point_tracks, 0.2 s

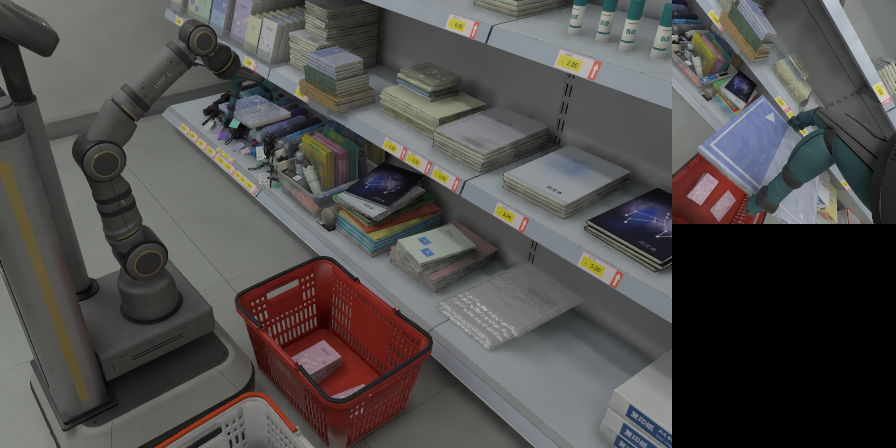R -190 -265 1413, 8 84 53, 80 -37 47, 81, tips 13 -18 99, 18 94 102, 4 94 103. Base. Camera 1378, 0 -83 -56
0: (244.0, 56.0, 1.349)
1: (232.9, 113.8, 1.389)
2: (270.8, 101.5, 1.437)
3: (0.013, -0.018, 0.099)
4: (0.018, 0.094, 0.102)
5: (0.004, 0.094, 0.103)
base: (0.000, 0.000, 0.000)

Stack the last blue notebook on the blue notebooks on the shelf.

0: (243.9, 55.1, 1.349)
1: (232.9, 113.1, 1.389)
2: (270.6, 100.7, 1.437)
3: (0.014, 0.008, 0.105)
4: (0.016, 0.075, 0.107)
5: (0.004, 0.084, 0.105)
